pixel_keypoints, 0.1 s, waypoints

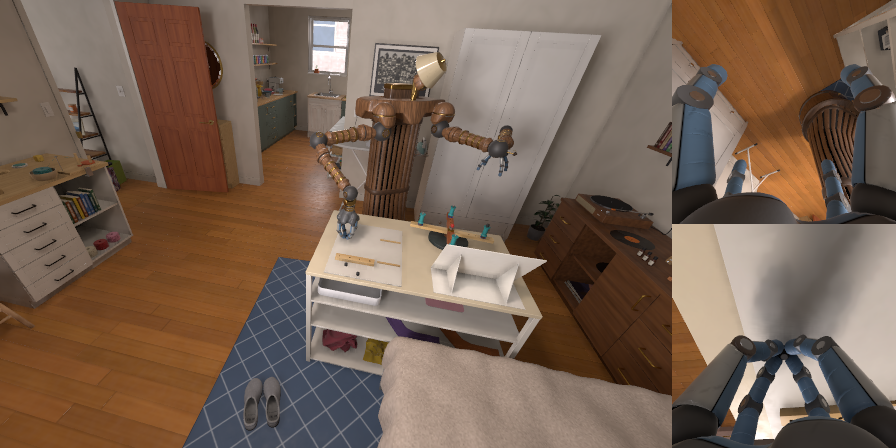R 64 69 1698, -6 85 53, 46 49 -74, 11, tips 0 -15 178, 15 0 178, 0 17 179, -17 0 178. L 1200 -424 2151, -5 85 53, 6 53 -84, 195, tips 0 110 179, 110 0 179, 0 -110 179, -110 0 179. Base. Camera 1790, 6 -85 -53

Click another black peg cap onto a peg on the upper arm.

R514483492511507489513509497t500514492i482500489m499479487r520500488 L660394500 B500500500
